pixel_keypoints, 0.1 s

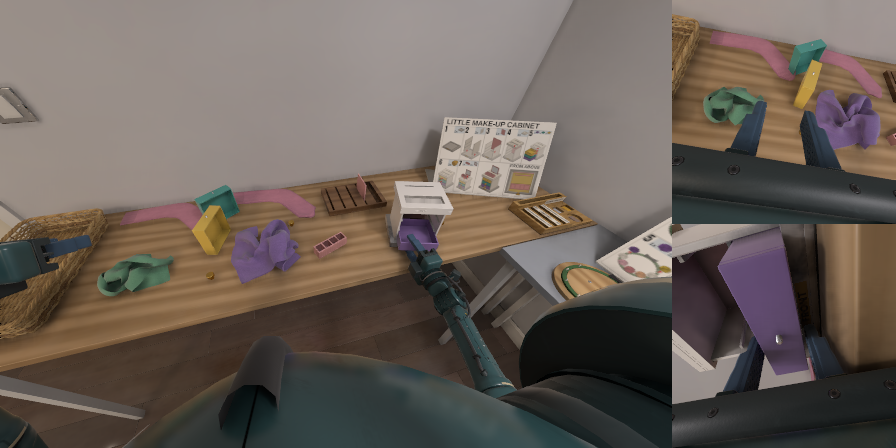R 236 63 721, -27 -67 70, 0 72 69, 44. L -456 34 376, -13 -17 98, 99 -12 12, 38. Base. Head -15 44. Camera 587, 0 -72 -69

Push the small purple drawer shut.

R593574497574517492570539502 B500500500 E501500
